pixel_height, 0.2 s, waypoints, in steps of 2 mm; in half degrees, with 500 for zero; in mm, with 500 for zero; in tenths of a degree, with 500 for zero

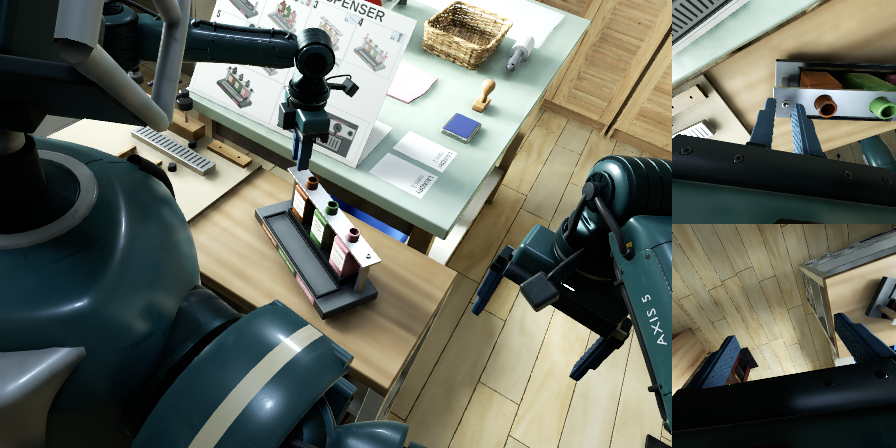R 292 456 338, 0 100 0, -79 0 61, 110. L 33 599 787, 1 100 0, 34 0 -94, 20. Base. Camera 1536, 11 69 72, 99 -16 0

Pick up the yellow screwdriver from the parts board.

R528333540500499499500 L300151475500500500500 B500499500
